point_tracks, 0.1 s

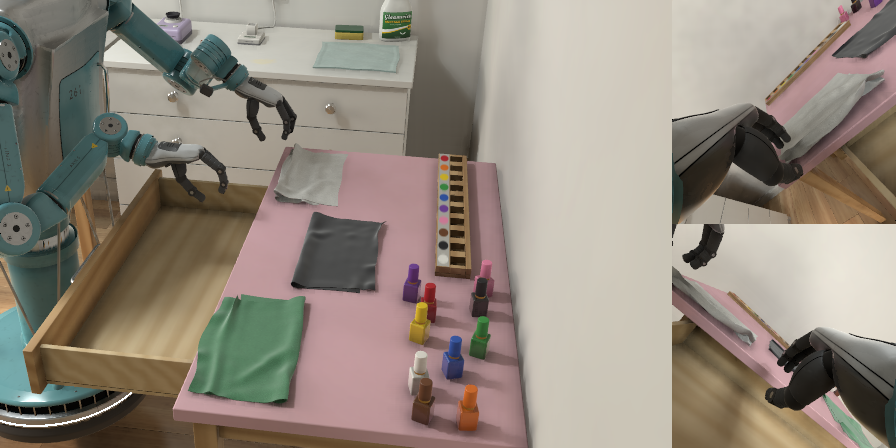R -252 -68 1589, 50 78 38, 86 -38 -34, 37, tips 15 21 124, 21 73 125, 5 73 126. L -142 -203 1792, 16 86 48, -98 8 18, 37, tips 15 -21 124, 21 -73 125, 4 -73 125. Base. Camera 1560, 3 -86 -51
0: (175.5, 140.2, 1.543)
1: (198.5, 194.7, 1.599)
2: (221.4, 183.4, 1.579)
3: (0.015, 0.021, 0.124)
4: (0.021, 0.073, 0.125)
5: (0.005, 0.073, 0.126)
10: (261.5, 83.3, 1.734)
11: (260.1, 134.6, 1.798)
12: (284.5, 132.2, 1.787)
13: (0.015, -0.021, 0.124)
14: (0.021, -0.073, 0.125)
15: (0.004, -0.073, 0.125)
base: (0.000, 0.000, 0.000)

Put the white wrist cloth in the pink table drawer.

0: (202.4, 132.6, 1.552)
1: (216.6, 188.1, 1.612)
2: (241.5, 180.0, 1.595)
4: (0.021, 0.072, 0.125)
10: (269.1, 83.7, 1.741)
11: (266.0, 134.8, 1.804)
12: (290.5, 132.9, 1.794)
13: (0.015, -0.020, 0.124)
